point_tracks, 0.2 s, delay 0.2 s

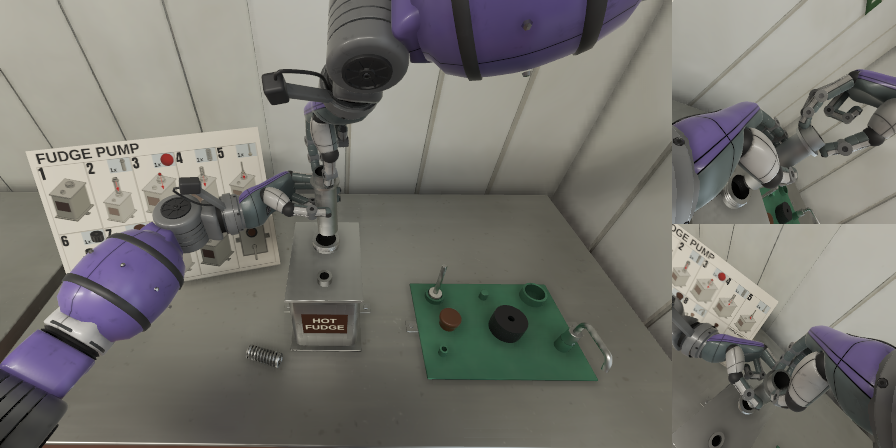R -16 -78 474, 0 74 68, -26 -65 71, 26, tips 15 25 124, 24 66 126, 6 66 125, -10 43 56. L -12 -36 514, 95 23 -20, -30 67 -68, 29, tips 15 -23 124, 23 -67 125, 6 -67 125, -10 -43 56. Base. Head -6 43. Camera 1417, 0 -73 -68
0: (321.6, 84.7, 0.393)
1: (327.7, 178.2, 0.458)
2: (320.1, 161.2, 0.490)
3: (0.015, 0.025, 0.124)
4: (0.024, 0.066, 0.126)
5: (0.006, 0.066, 0.125)
6: (-0.010, 0.043, 0.056)
10: (258.1, 184.5, 0.538)
11: (322.0, 210.2, 0.497)
12: (332.0, 191.0, 0.531)
13: (0.015, -0.023, 0.124)
14: (0.023, -0.067, 0.125)
15: (0.006, -0.067, 0.125)
16: (-0.010, -0.043, 0.056)
base: (0.000, 0.000, 0.000)
head: (-0.100, 0.750)

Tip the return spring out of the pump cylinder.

0: (321.5, 84.1, 0.392)
1: (326.4, 174.9, 0.462)
2: (321.1, 163.3, 0.485)
3: (0.017, 0.047, 0.118)
4: (0.022, 0.054, 0.122)
5: (0.005, 0.056, 0.121)
6: (-0.010, 0.042, 0.056)
10: (257.9, 184.5, 0.538)
11: (319.0, 215.9, 0.489)
12: (334.3, 186.3, 0.540)
13: (0.015, -0.011, 0.124)
14: (0.024, -0.082, 0.125)
15: (0.006, -0.082, 0.125)
16: (-0.010, -0.041, 0.063)
head: (-0.099, 0.753)
